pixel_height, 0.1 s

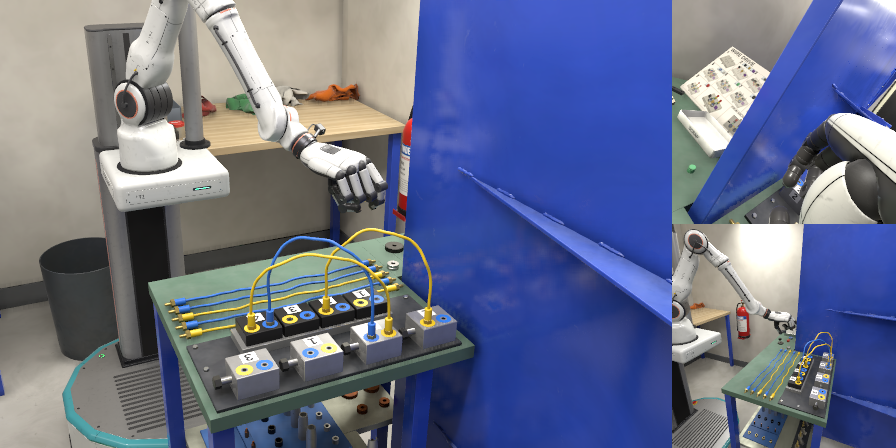R 80 610 1429, 38 91 -17, 72 -41 -56, 12, tips 25 43 155, 25 91 157, 9 62 105, -14 57 93, -30 55 84. Base. Camera 787, 1 41 91, 100 -2 0

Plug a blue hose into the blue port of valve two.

R361219151514511497501i500500500m500500500r500501499l500500500 B500500500
